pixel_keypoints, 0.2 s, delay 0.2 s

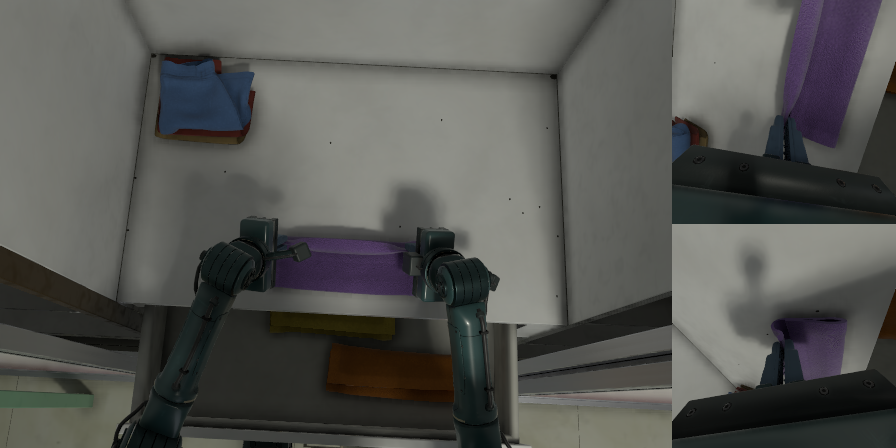R 131 48 1116, -23 -16 96, -6 99 15, 4. L -97 33 1112, 26 -14 95, -6 98 17, 4. Base. Camera 1916, 1 -27 -96

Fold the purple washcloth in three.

R601596506574552503574568504 L415581506443555503443540502 B500500500
